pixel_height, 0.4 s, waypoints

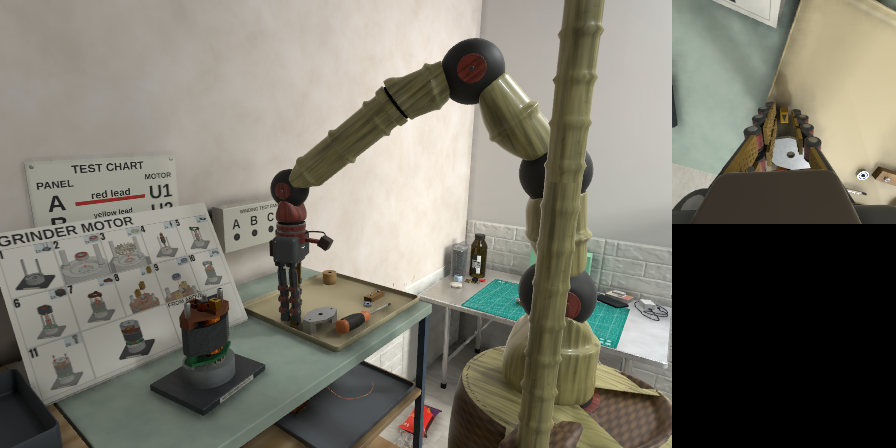R -96 400 874, 0 100 -1, 29 0 96, 23. Camera 440, 0 22 97, 100 0 0

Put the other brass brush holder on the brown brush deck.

R293309039500500500484
